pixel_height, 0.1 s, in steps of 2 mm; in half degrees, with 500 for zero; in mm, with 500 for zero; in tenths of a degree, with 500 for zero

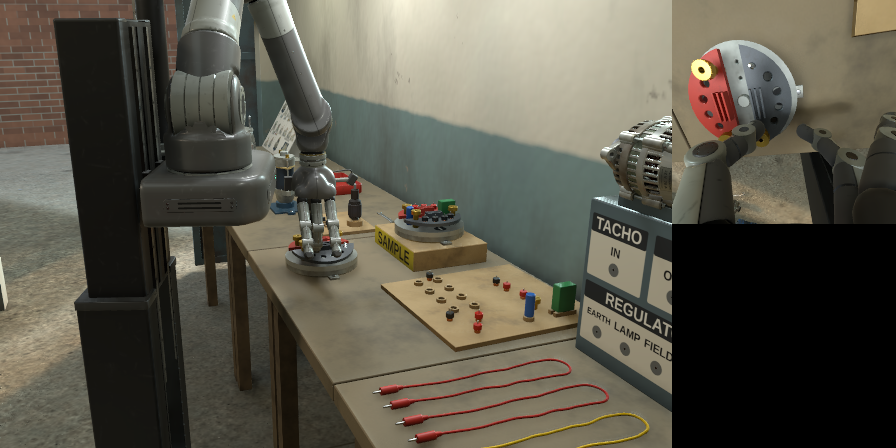R -53 462 1402, 0 100 1, 18 1 -98, 43, tips 0 -39 177, 30 123 159, 0 28 178, -30 125 157. Base. Camera 1353, 0 29 96, 100 1 0

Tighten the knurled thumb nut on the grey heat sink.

R304242445498495500490t500511498i500502497m500500500r500499501 B500500499
